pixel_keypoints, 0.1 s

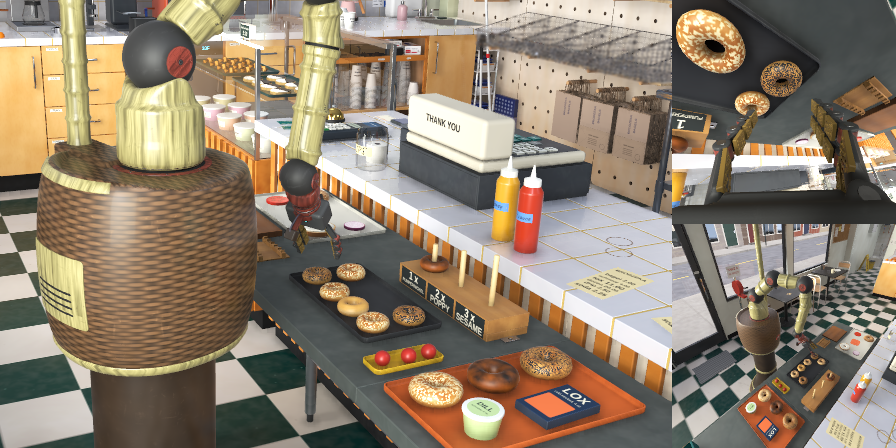R -40 56 2110, 14 57 81, -90 -26 34, 80. Base. Camera 1674, 4 -94 -33

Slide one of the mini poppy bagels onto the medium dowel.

R473495501 B500500500
